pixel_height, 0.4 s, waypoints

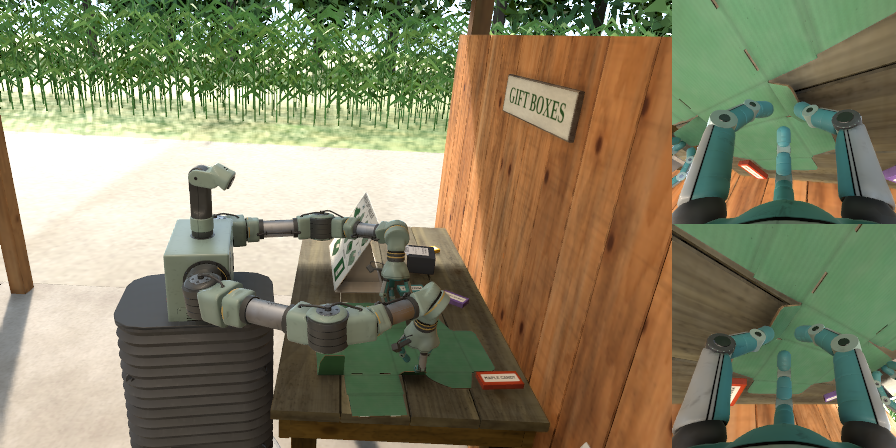R 261 832 1129, -1 96 27, -8 -27 96, 29, tips 0 -22 146, 19 11 146, -19 11 146. L 235 831 1428, 3 96 -27, -9 27 96, 29, tips 0 22 146, 20 -11 147, -19 -12 146. Base. Camera 904, 2 36 93, 100 -5 0

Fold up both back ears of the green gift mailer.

R411348082525501504496t500506498i500500500m500500500 L397308083475502499496t500493498i500499500m500500500 B500500500
